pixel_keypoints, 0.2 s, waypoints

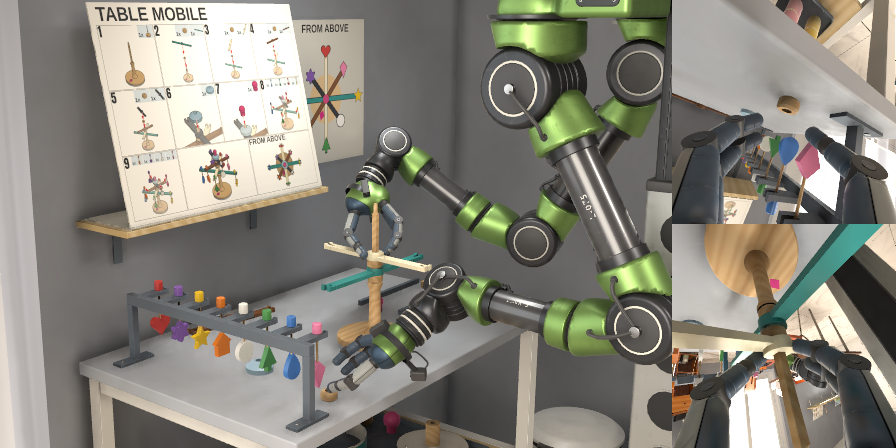R 80 47 1808, 15 85 -51, 98 -19 -3, 34, tips 0 -28 148, 12 17 145, -12 29 147. L 7 254 1566, -73 50 46, -25 43 -87, 46, tips 0 32 146, 12 -31 146, -12 -31 147. Base. Camera 1405, 0 -98 -22

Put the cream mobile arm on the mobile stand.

R529456498530536499549531500t500502500i499496499m500500500 L557676500498740499508705501t500500500i500501500m500500500 B500500500
